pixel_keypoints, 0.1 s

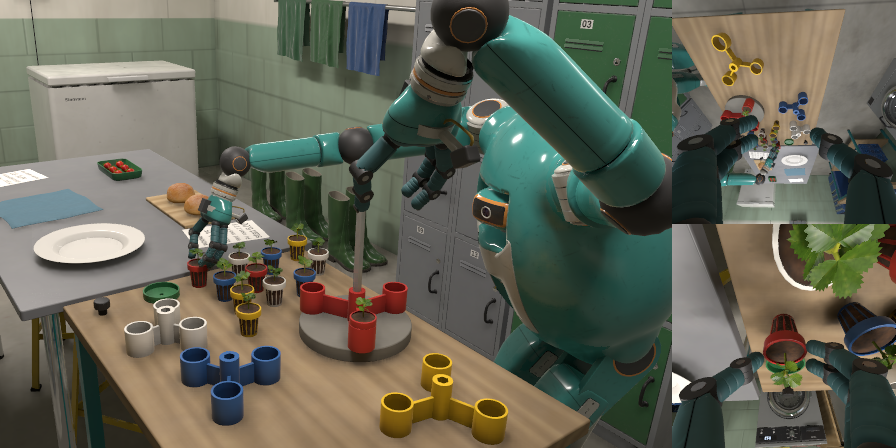R -315 76 1495, -36 93 2, 66 27 -71, 45, tips 0 -31 144, 12 32 146, -12 32 146. L 64 -33 759, -26 71 65, -85 15 -50, 57, tips 0 38 146, 12 -37 147, -12 -37 147. Base. Camera 675, 3 -94 -35

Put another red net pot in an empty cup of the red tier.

R382481502356546505372561500t500493501i500505500m500505500 L589332500524463498581450501t500500500 B500500500
